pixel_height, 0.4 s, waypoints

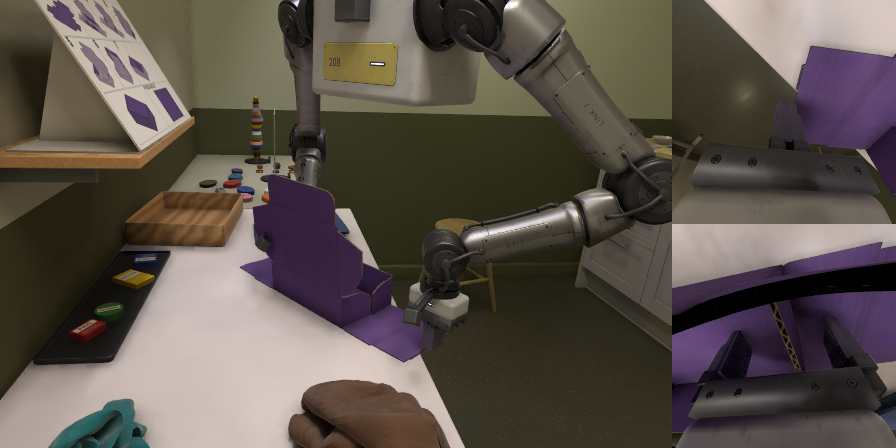R -69 491 1027, -4 100 -4, -69 0 72, 90. L 197 485 758, 0 100 1, -67 0 74, 0. Base. Camera 507, 1 33 94, 100 -4 0

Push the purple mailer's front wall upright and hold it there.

R299277009500500501501 L434341020500497500501 B500500500
